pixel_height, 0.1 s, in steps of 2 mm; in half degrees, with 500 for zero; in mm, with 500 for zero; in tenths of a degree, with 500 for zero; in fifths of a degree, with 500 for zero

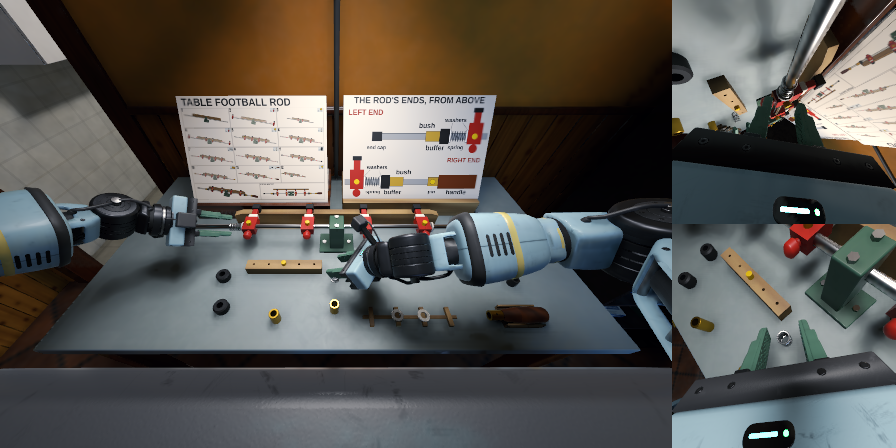R 4 466 305, -61 71 37, 53 1 85, 41. L -287 426 402, 71 56 42, -1 -59 81, 32. Base. Head 0 46. Camera 1430, 0 72 69, 100 0 0

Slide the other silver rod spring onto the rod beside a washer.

R335266481502497498500 L225225502 B500500500
